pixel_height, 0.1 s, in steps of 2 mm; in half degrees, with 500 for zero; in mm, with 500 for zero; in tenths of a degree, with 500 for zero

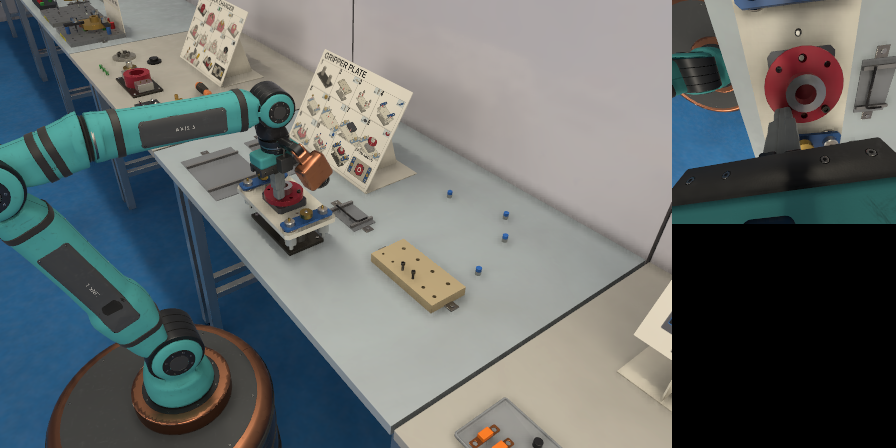R -140 714 1090, 1 100 0, 75 -1 66, 0. Base. Camera 1700, 0 59 80, 100 1 0

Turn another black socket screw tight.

R278193491500580501501 B500500500
